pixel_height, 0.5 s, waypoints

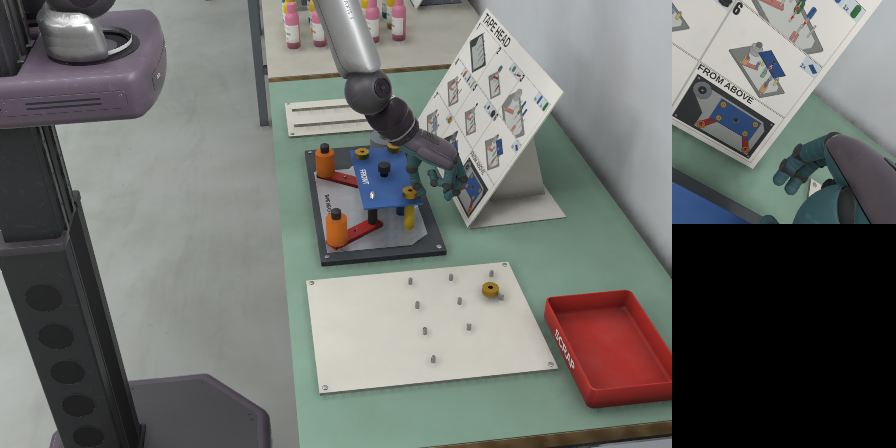R 146 751 1164, 0 100 -1, 100 0 4, 30, tips 19 29 123, 23 74 126, 6 73 126, -10 40 66, -21 40 59. Base. Camera 845, -2 57 82, 100 3 0

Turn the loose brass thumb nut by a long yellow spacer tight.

R419184093500500500511t494488502i500501500m500500500r500500499l500500499 B500500500
